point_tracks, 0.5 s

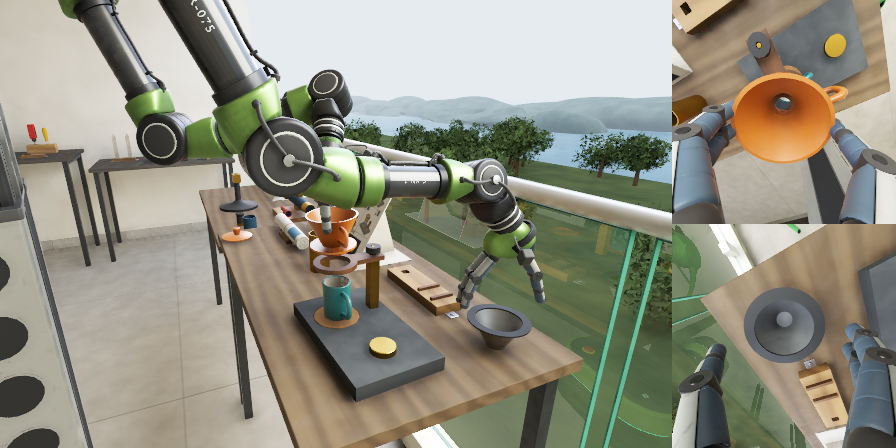R 313 138 739, 2 95 32, -100 3 -3, 126, tips 0 -75 146, 12 74 146, -12 74 146. L -8 -16 768, 5 95 32, -16 32 -93, 92, tips 0 56 146, 12 -53 146, -12 -53 146. Base. Camera 471, -1 -95 -31
0: (508.6, 236.7, 0.701)
1: (538.6, 294.7, 0.741)
2: (462.6, 297.5, 0.736)
3: (0.000, -0.075, 0.146)
4: (0.012, 0.074, 0.146)
5: (-0.012, 0.074, 0.146)
10: (327.0, 153.8, 0.729)
11: (325.6, 224.4, 0.715)
12: (335.2, 206.9, 0.820)
13: (0.000, 0.056, 0.146)
14: (0.012, -0.053, 0.146)
15: (-0.012, -0.053, 0.146)
base: (0.000, 0.000, 0.000)

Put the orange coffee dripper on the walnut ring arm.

0: (508.6, 236.6, 0.701)
1: (538.6, 294.6, 0.742)
2: (462.6, 297.4, 0.737)
5: (-0.012, 0.073, 0.146)
10: (331.9, 160.7, 0.729)
11: (330.2, 230.0, 0.721)
12: (336.9, 214.5, 0.813)
13: (0.000, 0.040, 0.147)
14: (0.012, -0.041, 0.147)
15: (-0.012, -0.039, 0.146)
